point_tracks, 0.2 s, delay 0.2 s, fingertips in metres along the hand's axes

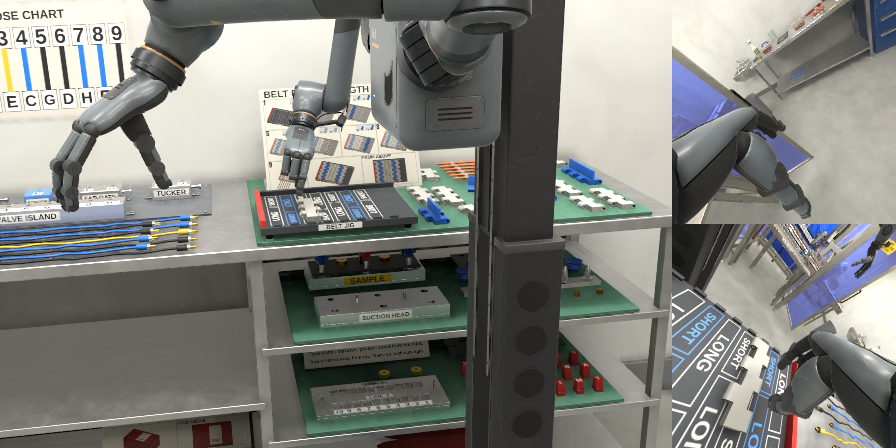R -90 -91 1884, -19 94 29, -6 28 -96, 24, tips 17 19 124, 26 75 126, 6 44 77, -13 40 68. L -264 -44 962, 3 95 31, 85 -19 49, 96, tips 17 13 122, 29 -106 123, 6 -107 125, -18 -107 121. Base. Camera 598, -3 -95 -31
0: (305.6, 134.3, 1.850)
1: (297.4, 181.9, 1.905)
2: (295.5, 186.3, 1.863)
3 thumb: (0.017, 0.019, 0.124)
4 index: (0.026, 0.075, 0.126)
5 middle: (0.006, 0.044, 0.077)
6 ring: (-0.013, 0.040, 0.068)
10: (102.2, 85.3, 0.925)
11: (160.9, 178.3, 0.990)
12: (65.1, 194.3, 0.934)
13 thumb: (0.017, 0.013, 0.122)
14 index: (0.029, -0.106, 0.123)
15 middle: (0.006, -0.107, 0.125)
16 ring: (-0.018, -0.107, 0.121)
base: (0.000, 0.000, 0.000)

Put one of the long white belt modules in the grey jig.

0: (305.6, 134.3, 1.850)
1: (298.9, 178.5, 1.940)
2: (293.8, 190.0, 1.828)
3 thumb: (0.017, -0.013, 0.122)
4 index: (0.029, 0.103, 0.124)
5 middle: (0.006, 0.102, 0.125)
6 ring: (-0.018, 0.105, 0.121)
10: (102.2, 85.3, 0.925)
11: (160.9, 178.2, 0.991)
12: (65.1, 194.2, 0.934)
